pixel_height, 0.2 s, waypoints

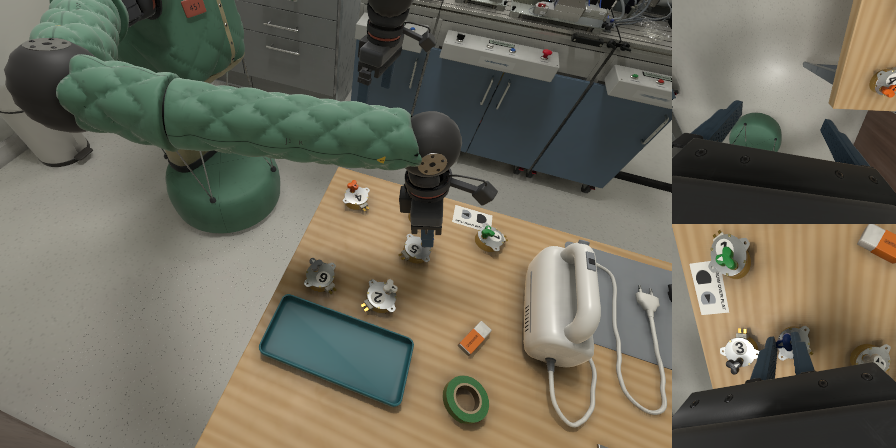R 195 508 354, 25 97 -5, -21 0 -98, 21. L 108 436 680, 0 100 0, -50 0 -86, 110. Camera 560, 4 81 59, 100 -5 0

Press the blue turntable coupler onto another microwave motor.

R426235045500501500479 L374094125500500500500
